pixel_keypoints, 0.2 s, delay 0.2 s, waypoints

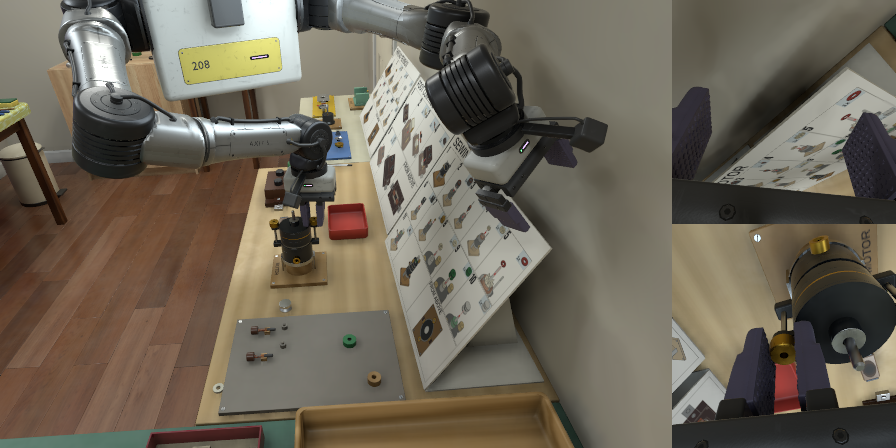R -46 -14 930, 5 85 53, -99 0 10, 17. L 256 -45 582, 64 58 51, -62 78 -10, 94. Base. Camera 1415, -5 -85 -53

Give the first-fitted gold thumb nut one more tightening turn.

R472410502482491499474488505 L654350501672497501723396501 B500500500
